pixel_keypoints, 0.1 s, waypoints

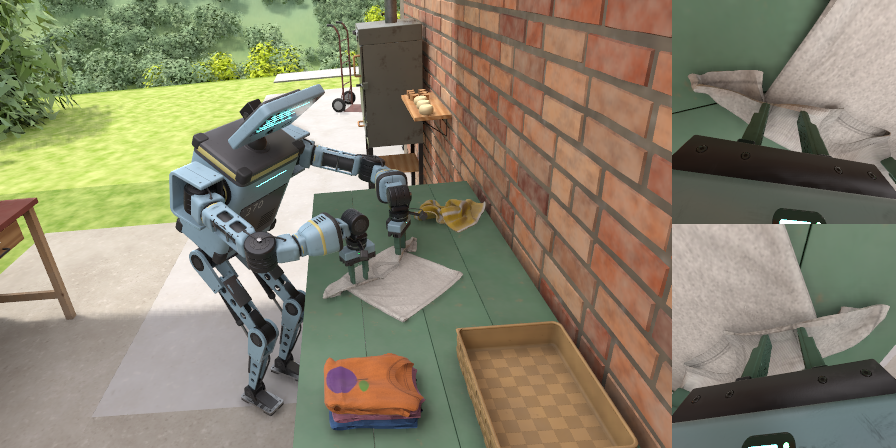R 78 179 1651, 9 89 44, -89 27 -37, 37. L 234 87 1793, 10 89 45, -44 44 -78, 40. Base. Camera 1717, -9 -89 -45

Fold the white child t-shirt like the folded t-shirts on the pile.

R520535504529577504515585504 L562494503559544503565531503 B501500500
